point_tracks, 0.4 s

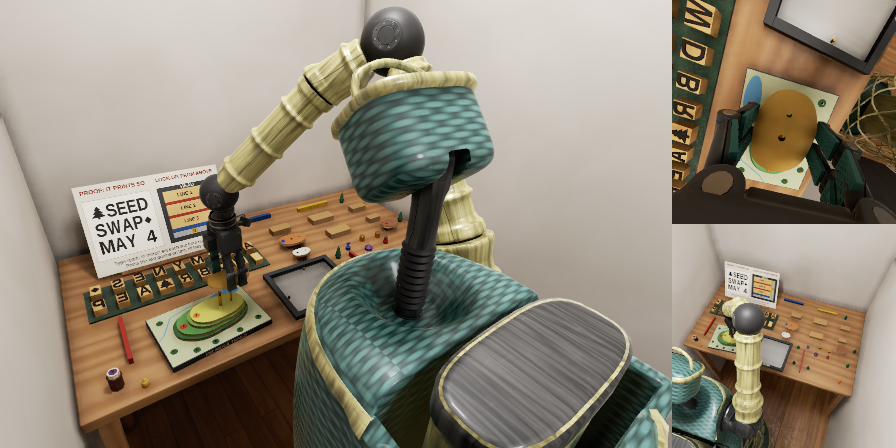R -273 130 991, -4 87 49, 64 40 -65, 71. Base. Camera 740, 5 -87 -49
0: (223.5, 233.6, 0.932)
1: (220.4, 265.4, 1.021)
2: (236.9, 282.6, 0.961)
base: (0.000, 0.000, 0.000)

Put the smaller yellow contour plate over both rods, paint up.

0: (213.7, 243.4, 0.919)
1: (212.0, 276.1, 1.003)
2: (226.0, 291.7, 0.951)
